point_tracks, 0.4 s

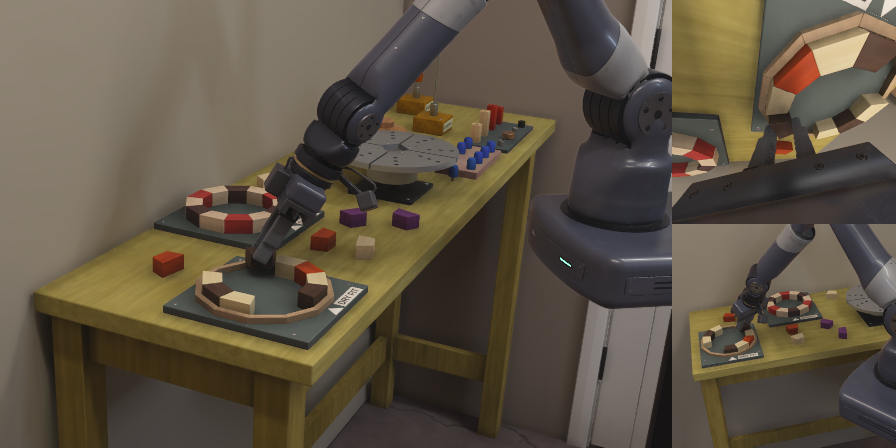R -100 34 1327, -54 81 25, 11 36 -93, 25. Base. Camera 552, 5 -93 -35
0: (308.0, 175.9, 1.297)
1: (261.0, 241.6, 1.347)
2: (262.4, 254.1, 1.306)
base: (0.000, 0.000, 0.000)

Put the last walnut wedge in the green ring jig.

0: (309.3, 183.0, 1.304)
1: (262.5, 248.8, 1.352)
2: (263.8, 260.1, 1.315)
